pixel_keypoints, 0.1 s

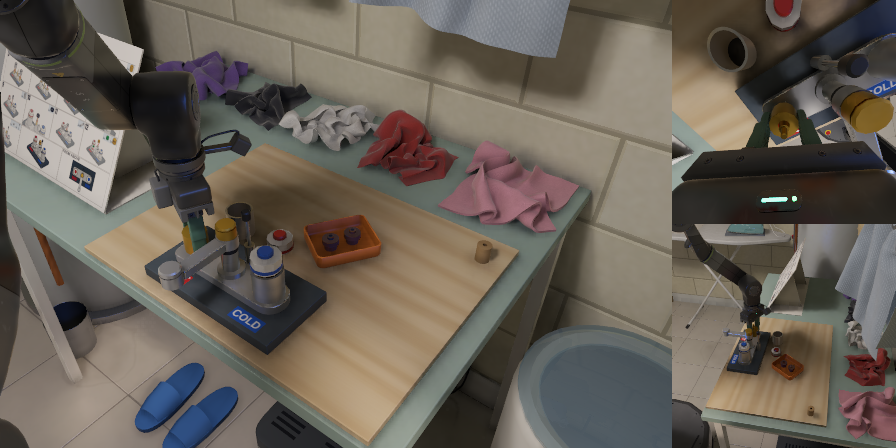R -215 20 859, 0 79 62, 46 55 -70, 36. Base. Camera 619, 1 -79 -61

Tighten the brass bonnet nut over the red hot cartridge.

R346418500358506495361530504 B500500500
